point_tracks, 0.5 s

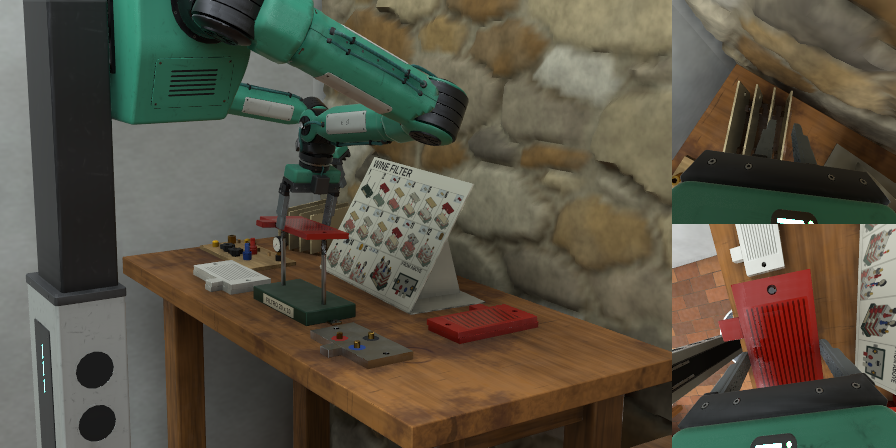R -67 -3 2130, -18 94 30, 85 -1 53, 99. L 3 -110 2662, 28 79 54, 79 13 -60, 24. Base. Camera 1457, 0 -98 -21
0: (312.8, 166.6, 2.094)
1: (277.9, 221.8, 2.099)
2: (327.3, 221.2, 2.162)
10: (322.9, 142.3, 2.598)
11: (342.7, 181.7, 2.649)
12: (329.5, 180.0, 2.676)
base: (0.000, 0.000, 0.000)

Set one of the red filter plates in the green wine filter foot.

0: (313.6, 183.8, 2.104)
1: (280.7, 238.7, 2.110)
2: (326.0, 237.8, 2.169)
